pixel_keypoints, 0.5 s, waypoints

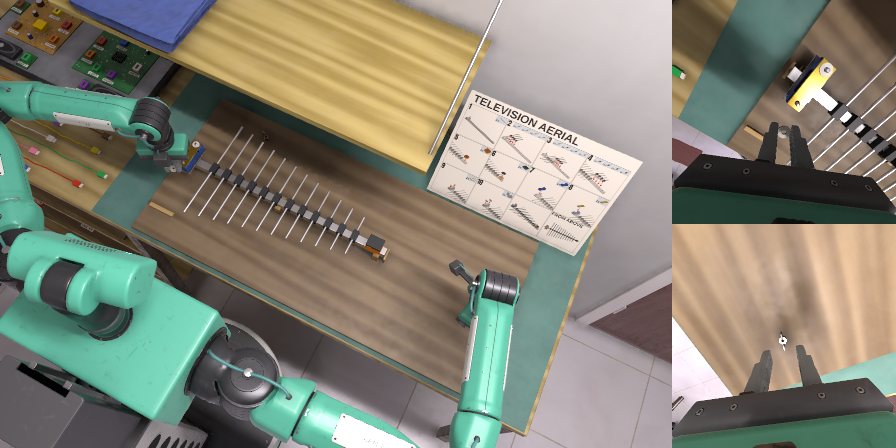R 311 215 1301, -5 40 91, 64 -69 34, 34. L -405 -143 1382, -4 39 92, 100 0 4, 17. Base. Camera 1343, 4 -40 -92

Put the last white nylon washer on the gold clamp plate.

R645614500 L331362509348403507338398510 B500500500
